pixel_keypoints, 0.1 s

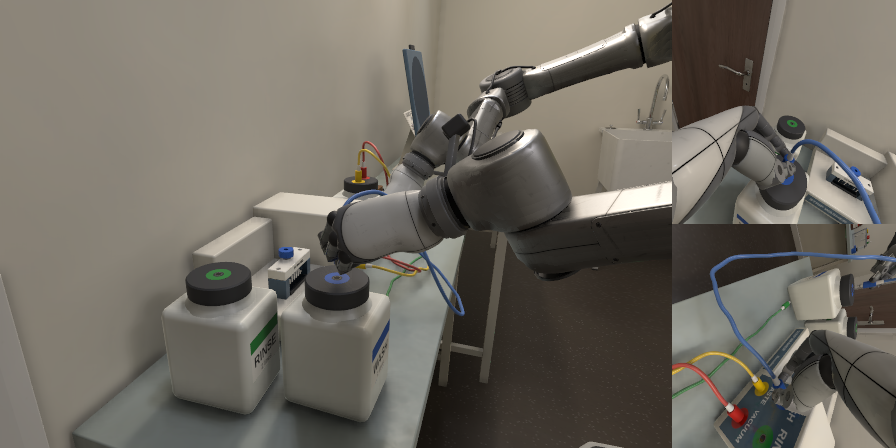R 82 20 902, -47 59 66, -34 57 -75, 4, tips 16 35 134, 18 62 134, 7 49 67, -11 47 60. L 8 31 565, -27 37 89, 93 -14 34, 2, tips 17 -38 134, 17 -64 136, 7 -49 67, -11 -47 60. Base. Camera 452, 0 -94 -33

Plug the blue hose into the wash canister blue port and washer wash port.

R568462506537512503535519508t500517494i503484493m500500500r500500500 L536486515510537511499540514t506462480i507540477m500500500r500500500 B500500500
